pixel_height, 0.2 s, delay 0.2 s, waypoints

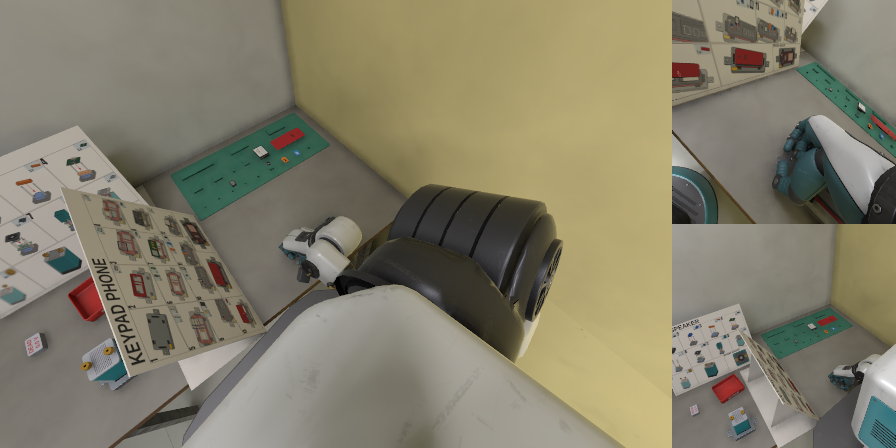R -105 679 273, -9 99 -11, -84 -2 54, 7, tips 17 32 106, 18 63 108, 6 44 74, -10 41 66, -21 39 60. Base. Head -50 60. Camera 684, 0 87 50, 100 0 0

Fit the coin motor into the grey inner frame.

R296261005500500500501t500500500i500499500m500500500r500500500l500500500 B500500500 E500500
